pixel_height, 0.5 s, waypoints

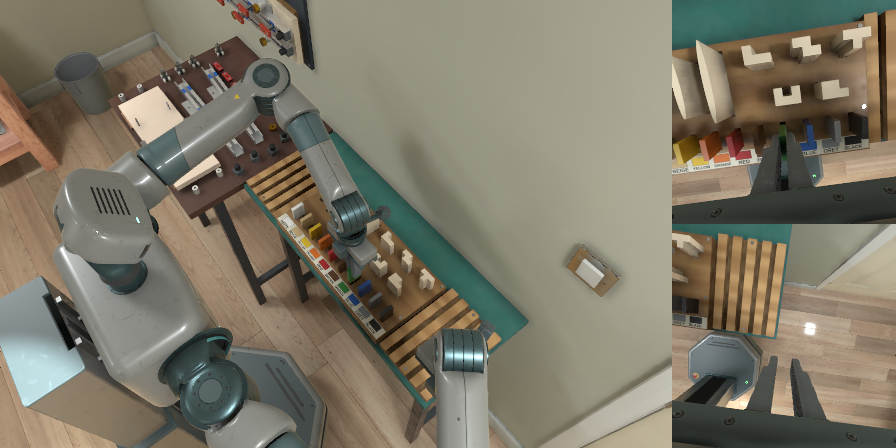R 141 1033 251, 0 100 0, 59 0 -81, 21. L -27 1142 587, 0 100 0, 60 0 -80, 9. Base. Camera 1200, -5 84 53, 100 6 0

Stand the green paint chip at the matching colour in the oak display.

R440394167 L353271043500500500491 B500500500
